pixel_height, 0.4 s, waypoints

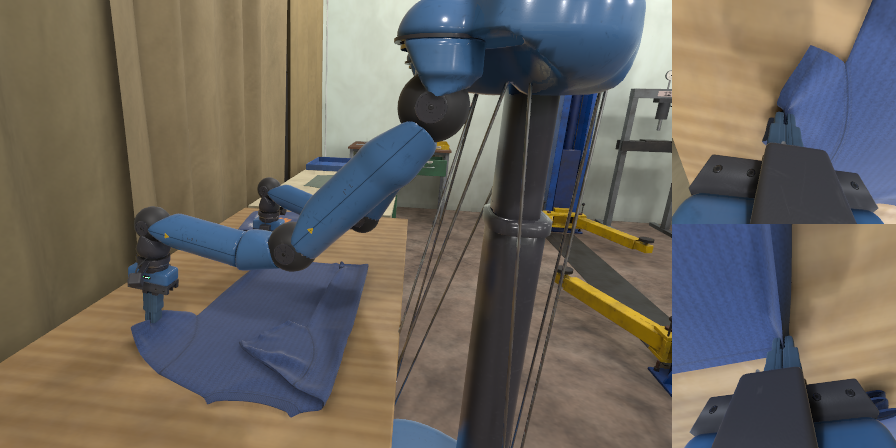R -214 509 1321, -4 100 0, -98 -4 19, 5. L -409 490 872, -11 99 2, 98 11 -18, 4. Base. Camera 535, 1 29 96, 100 -2 0

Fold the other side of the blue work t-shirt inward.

R270249043501500507499 L162297090504500520496 B500500500
